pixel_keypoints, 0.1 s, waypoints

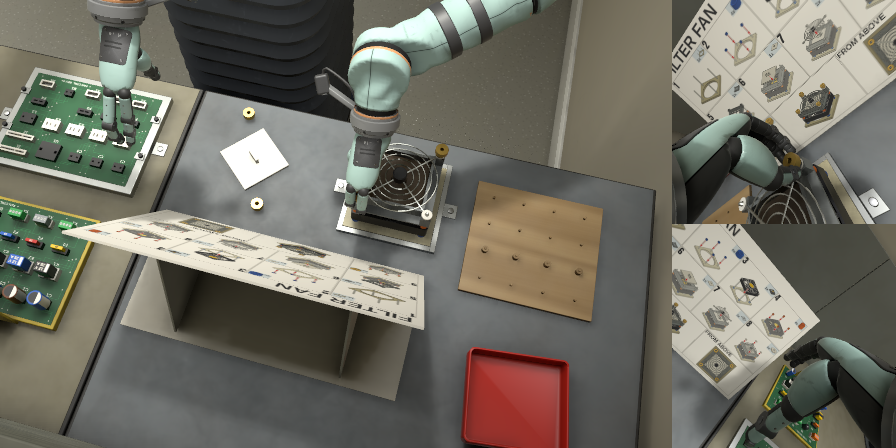R -249 -151 814, 0 39 92, -25 89 -38, 81, tips 13 -10 103, 18 89 104, 3 90 105. L 32 -45 928, 0 38 92, 12 -92 38, 12, tips 12 -27 104, 20 -53 105, 5 -51 105. Base. Camera 933, 0 -39 -92

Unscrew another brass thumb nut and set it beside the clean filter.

R274232500319277500290373500 L524392501516446497524461503t501496499i500503499m500503499 B501499500
